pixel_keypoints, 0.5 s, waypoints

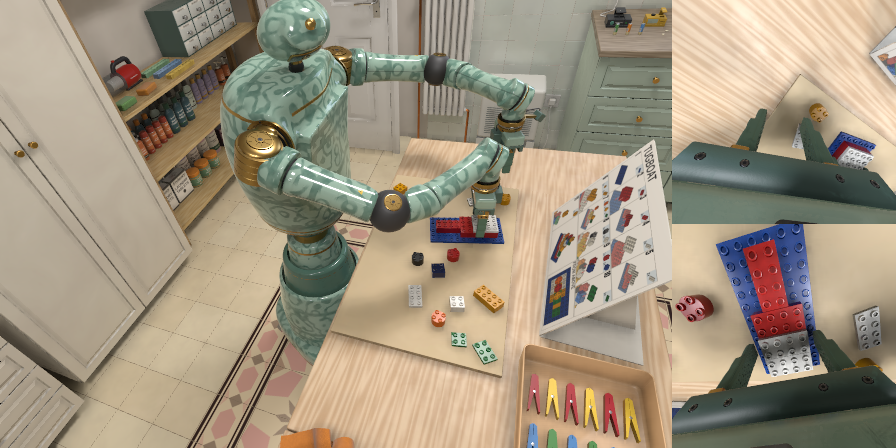R 387 -7 1089, 12 72 68, 15 -69 71, 78. L 490 -178 1176, 13 72 68, 1 68 -73, 47. Base. Camera 834, -13 -72 -68

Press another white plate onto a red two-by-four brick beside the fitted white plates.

R641437463637511466634472468 L671354500 B500500500
